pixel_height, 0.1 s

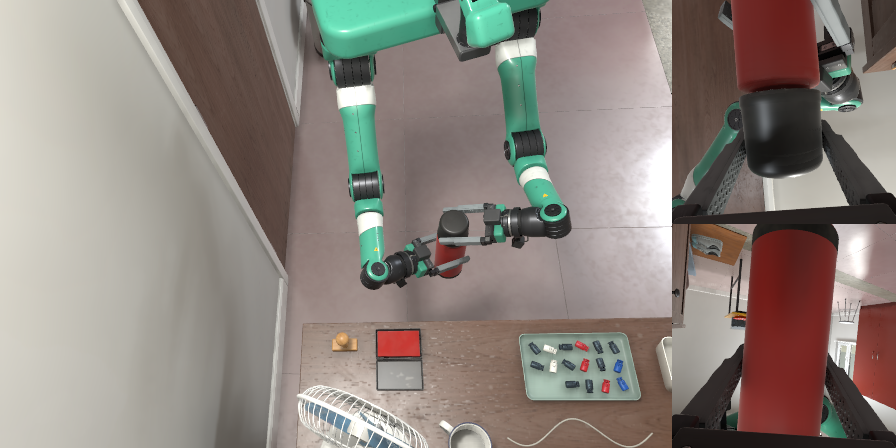R 146 1290 604, 87 30 40, -42 0 91, 74. L 115 1163 601, -92 34 19, -20 0 -98, 71. Base. Camera 1293, -12 88 47, 99 13 0

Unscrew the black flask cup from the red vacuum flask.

R456247004500515500490 L445227129501485499490
